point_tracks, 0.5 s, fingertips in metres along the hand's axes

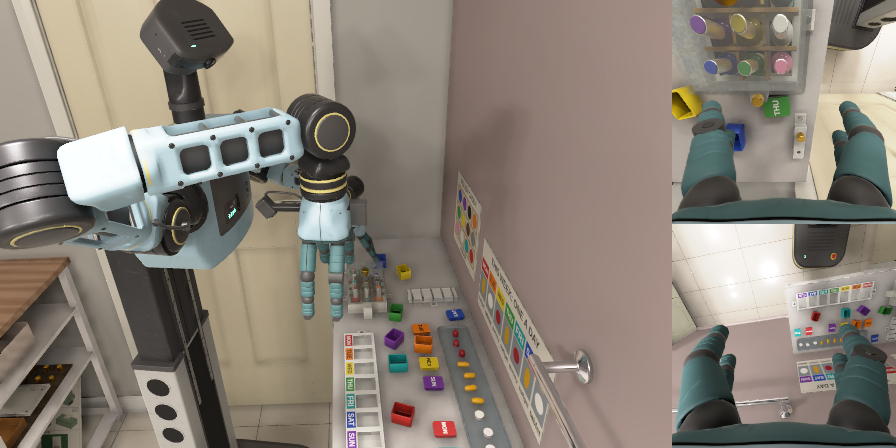R -8 79 658, 5 88 47, 15 -47 87, 112, tips 19 -66 131, 19 66 131, -19 66 131, -19 -66 131. L 49 99 1427, 5 88 47, -100 4 3, 112, tips 18 66 131, 19 -73 129, -19 -66 131, -19 66 131. Base. Camera 831, -5 -88 -46
0: (324.0, 201.7, 0.603)
1: (321.3, 308.9, 0.601)
2: (336.1, 254.6, 0.716)
3 thumb: (0.019, -0.066, 0.131)
4 index: (0.019, 0.066, 0.131)
5 middle: (-0.019, 0.066, 0.131)
6 ring: (-0.019, -0.066, 0.131)
10: (349.7, 220.7, 1.371)
11: (329.5, 256.6, 1.429)
12: (373.0, 254.9, 1.425)
13 thumb: (0.018, 0.066, 0.131)
14 index: (0.019, -0.073, 0.129)
15 middle: (-0.019, -0.066, 0.131)
16 ring: (-0.019, 0.066, 0.131)
base: (0.000, 0.000, 0.000)

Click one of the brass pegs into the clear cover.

10: (349.8, 221.1, 1.373)
11: (335.3, 256.7, 1.430)
12: (367.4, 255.5, 1.427)
13 thumb: (0.018, 0.043, 0.130)
14 index: (0.019, -0.047, 0.131)
15 middle: (-0.019, -0.044, 0.131)
16 ring: (-0.019, 0.044, 0.130)
base: (0.000, 0.000, -0.001)
